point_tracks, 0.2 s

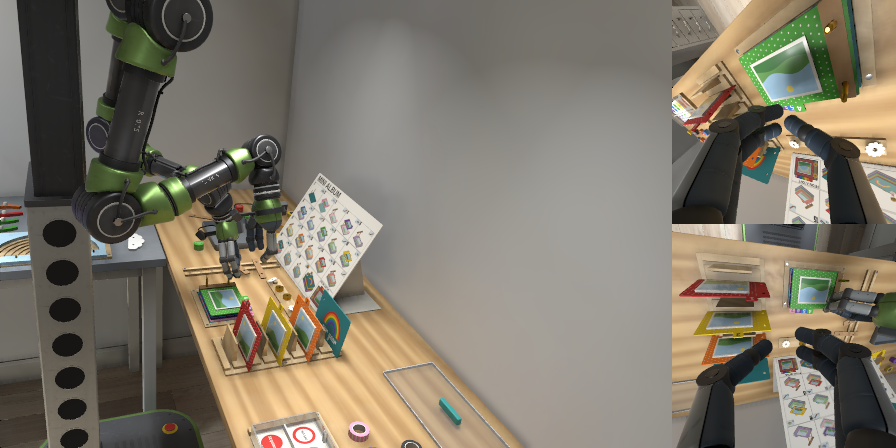R -177 62 1324, -21 78 59, -49 -60 63, 25, tips 0 -22 146, 12 20 147, -12 20 147. L -269 130 1503, 17 98 -4, 11 2 99, 1, tips 0 9 144, 12 -9 145, -12 -9 145. Base. Camera 1629, 12 -91 -39
0: (266.6, 208.8, 1.253)
1: (263.5, 255.8, 1.310)
2: (255.7, 243.7, 1.338)
3: (0.000, -0.022, 0.146)
4: (0.012, 0.020, 0.147)
5: (-0.012, 0.020, 0.147)
10: (226.4, 227.3, 1.507)
11: (234.8, 271.5, 1.513)
12: (232.5, 272.1, 1.492)
13: (0.000, 0.009, 0.144)
14: (0.012, -0.009, 0.145)
15: (-0.012, -0.009, 0.145)
base: (0.000, 0.000, 0.000)

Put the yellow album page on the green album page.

0: (266.8, 208.9, 1.253)
1: (263.6, 255.8, 1.309)
2: (255.7, 243.7, 1.338)
4: (0.012, 0.021, 0.147)
5: (-0.012, 0.021, 0.147)
10: (230.8, 231.6, 1.509)
11: (241.2, 275.7, 1.504)
12: (237.1, 275.9, 1.482)
13: (0.000, 0.011, 0.144)
14: (0.012, -0.011, 0.146)
15: (-0.012, -0.011, 0.146)
